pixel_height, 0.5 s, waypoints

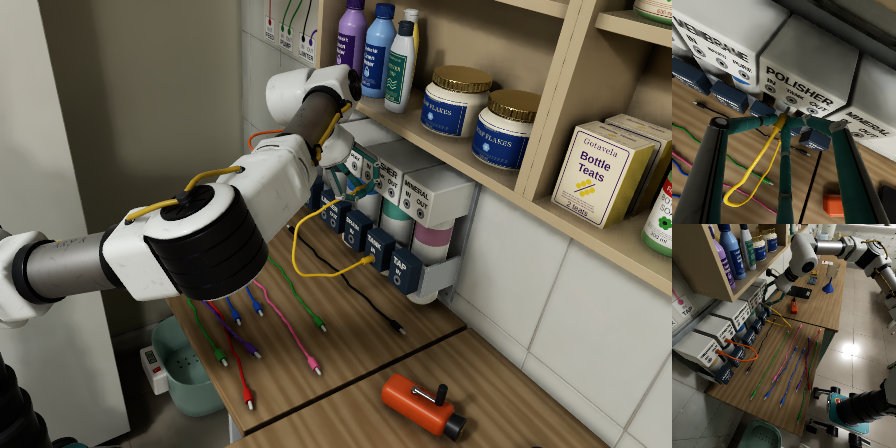R 94 510 923, 47 77 43, 57 11 -82, 6, tips 0 -17 199, 5 5 197, -2 4 194. Base. Camera 780, 4 54 84, 100 -8 0

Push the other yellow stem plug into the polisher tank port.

R364188271500500499511t500524492i479485488m517482489 B500500500
